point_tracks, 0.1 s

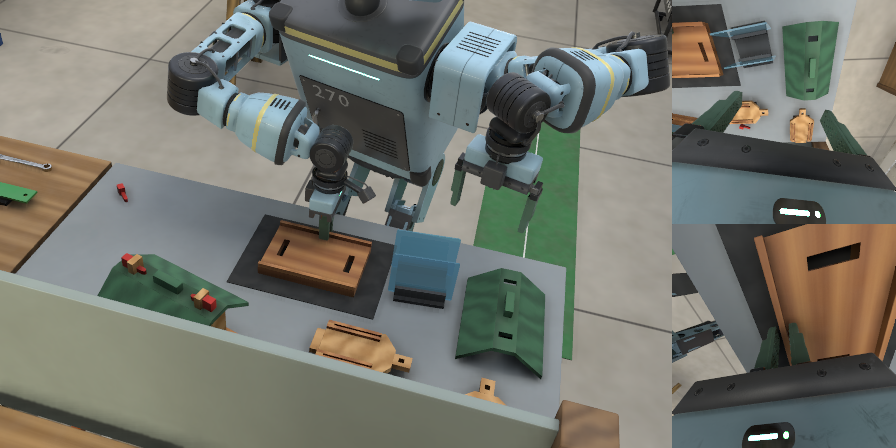R -21 13 1492, -6 75 66, -28 62 -74, 15. L 256 -22 1189, -7 75 65, 86 38 -35, 110. Base. Camera 1022, 6 -75 -65
0: (328.1, 184.2, 1.413)
1: (327.3, 224.1, 1.505)
2: (322.5, 234.7, 1.479)
10: (504.1, 150.6, 1.111)
11: (525.2, 224.4, 1.166)
12: (452.7, 195.3, 1.212)
base: (0.000, 0.000, 0.000)

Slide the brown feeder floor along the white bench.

0: (328.0, 184.3, 1.413)
1: (328.9, 220.6, 1.514)
2: (320.8, 238.5, 1.470)
